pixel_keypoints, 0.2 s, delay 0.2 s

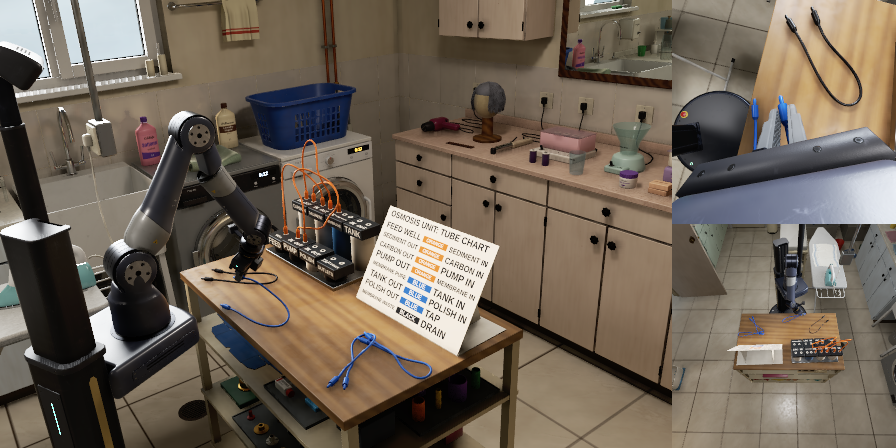R -291 156 1896, -32 63 71, 47 -55 69, 13. Base. Camera 935, -6 -92 -37

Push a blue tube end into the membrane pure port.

R407493489405538492406530488 B500500500
